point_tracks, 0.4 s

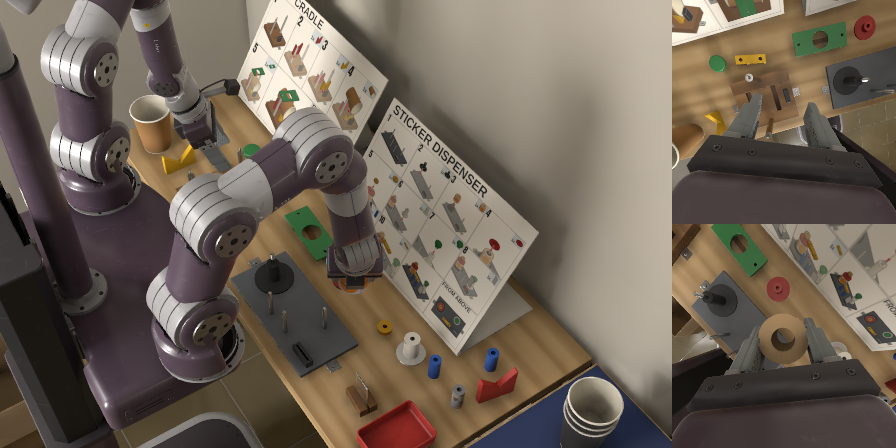R 32 90 1700, -1 26 97, 100 -1 1, 55. L -225 -141 1833, 35 57 75, 13 76 -64, 60. Base. Camera 1504, -1 -65 -76
0: (354.0, 257.6, 1.584)
1: (331.8, 272.5, 1.700)
2: (372.9, 272.0, 1.700)
10: (192.6, 111.5, 1.743)
11: (221.7, 166.1, 1.808)
12: (219.6, 137.2, 1.858)
base: (0.000, 0.000, 0.000)

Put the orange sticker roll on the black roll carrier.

0: (308.8, 231.6, 1.610)
1: (287.5, 250.2, 1.721)
2: (322.0, 244.9, 1.730)
10: (192.5, 111.5, 1.743)
11: (221.6, 166.1, 1.807)
12: (219.6, 137.2, 1.858)
